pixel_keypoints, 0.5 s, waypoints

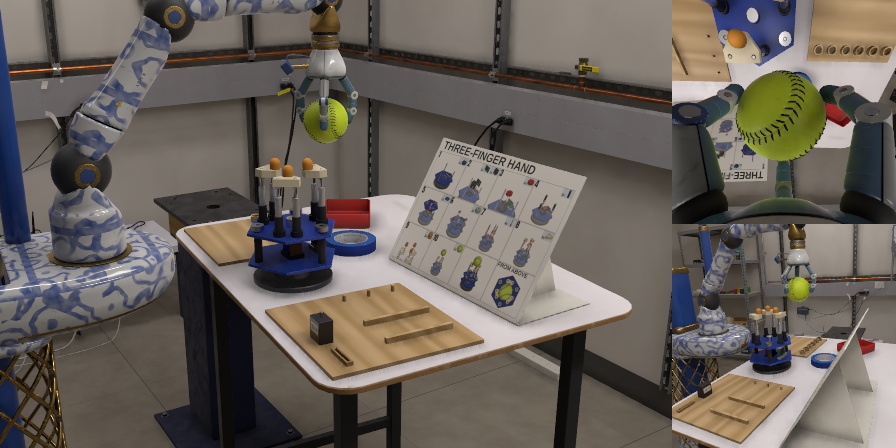R -22 -226 1739, 0 95 30, 5 -30 95, 91, tips 0 -57 147, 46 25 147, -46 25 147. Base. Camera 650, -1 -95 -31

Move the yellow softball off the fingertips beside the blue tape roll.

R508365565509450569509434558t500510500i481491498m519491498
